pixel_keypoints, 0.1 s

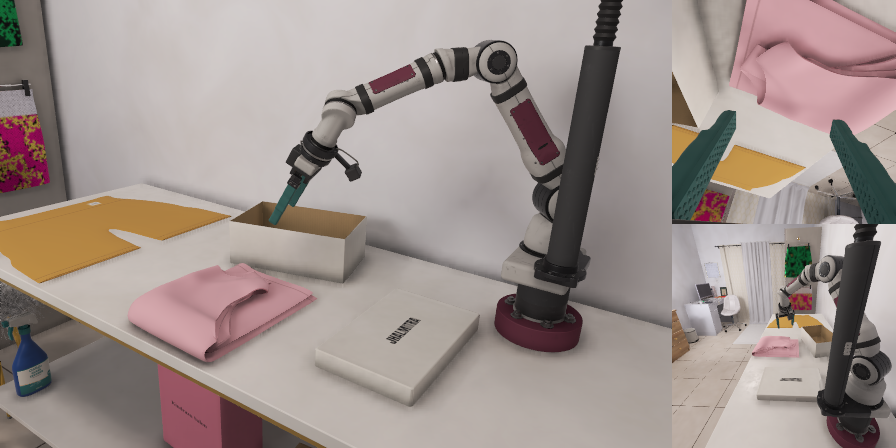R -104 -31 1106, -46 71 53, -32 42 -85, 80. Camera 1342, 4 -94 -33

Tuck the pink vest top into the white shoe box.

R455435479435482481415515479
